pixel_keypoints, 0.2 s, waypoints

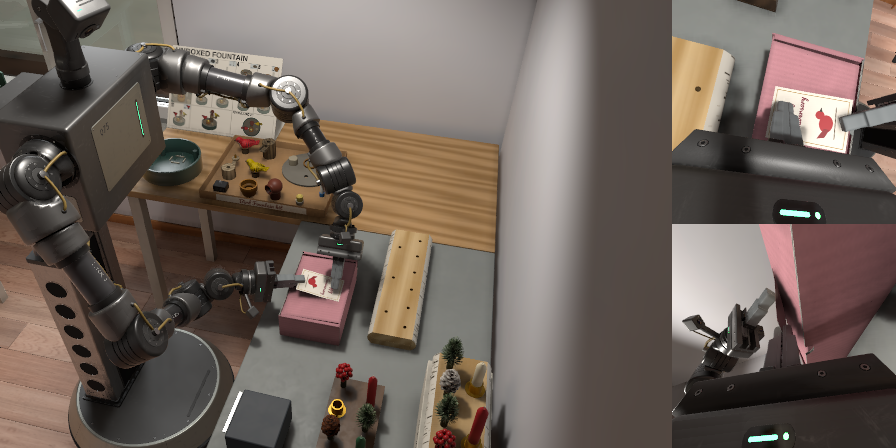R -94 146 1558, 96 -2 29, -19 72 67, 0. L -1 154 1544, -14 98 11, -98 -15 15, 0. Base. Camera 1229, 2 -75 -66

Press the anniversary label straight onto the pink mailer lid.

R418585500464581502463585498 L505524505494590505504593504 B500500500
